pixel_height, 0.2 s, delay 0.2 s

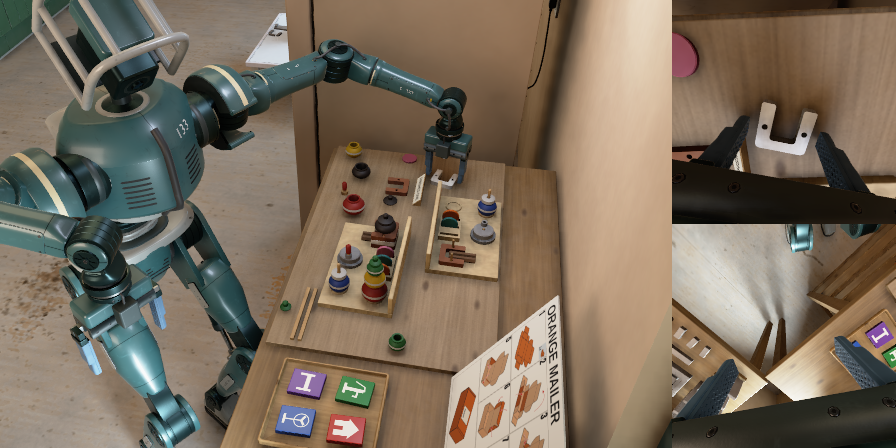R -342 827 692, 0 100 0, 68 0 74, 110. L 262 1051 1429, 0 100 0, 89 0 -46, 76. Base. Camera 1088, -1 65 76, 100 2 0

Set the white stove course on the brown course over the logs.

R127341261 L443175028500500500500 B500500500
